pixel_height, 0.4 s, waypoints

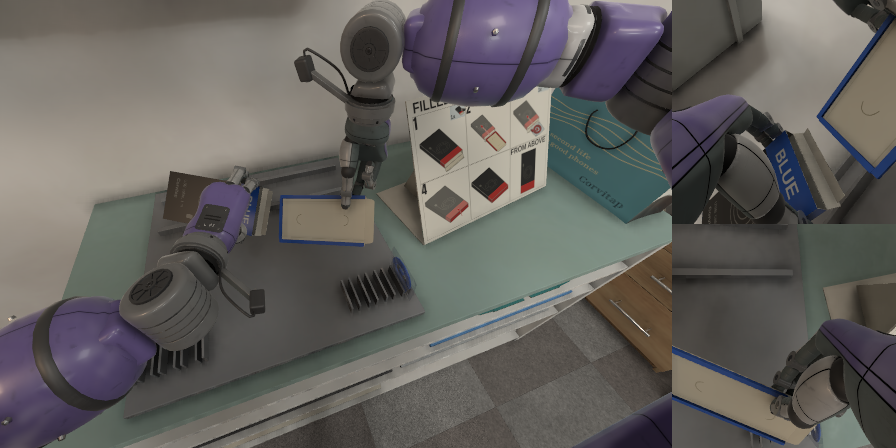R 19 314 320, -21 78 -59, 28 63 73, 0, tips 15 42 124, 23 52 125, 7 52 125, -10 42 56. L -160 343 327, -12 72 69, -17 67 -73, 84, tips 15 1 125, 24 -98 126, 6 -98 125, -10 -44 56. Base. Head -19 49. Camera 491, 0 76 65, 100 0 0

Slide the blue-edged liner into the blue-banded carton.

R339199175500501499500t502519492i498492497m499490495r500500500 L244209147500500500485t500492501i499504501m500504501r500500500 B500500500
